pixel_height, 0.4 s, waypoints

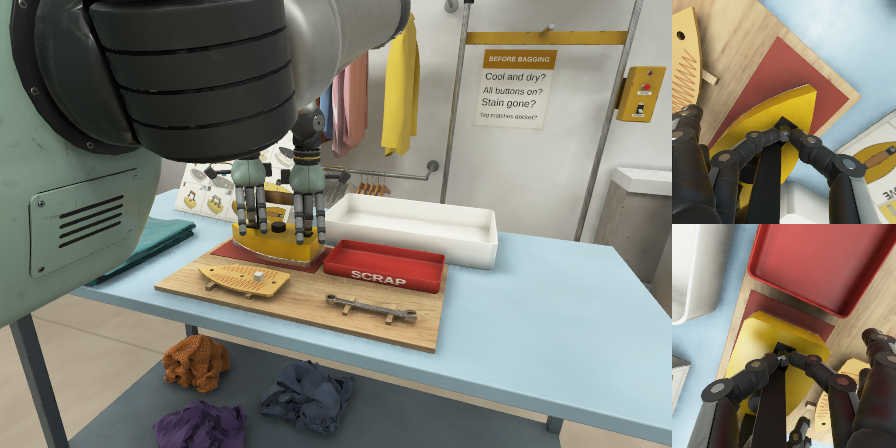R -58 323 845, 0 100 -1, 16 -1 -99, 9, tips 0 -15 144, 23 85 141, 0 12 146, -23 89 140. L -196 323 892, 1 100 1, -24 0 97, 8, tips 0 14 145, 23 -88 140, 0 -12 146, -23 -89 140. Base. Camera 417, 1 35 94, 100 -3 0

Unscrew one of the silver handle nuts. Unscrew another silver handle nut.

R306224095500520500498i500501499m500500500r500500500 L250217093500520500499t500501500i500500500r500500500 B500499500
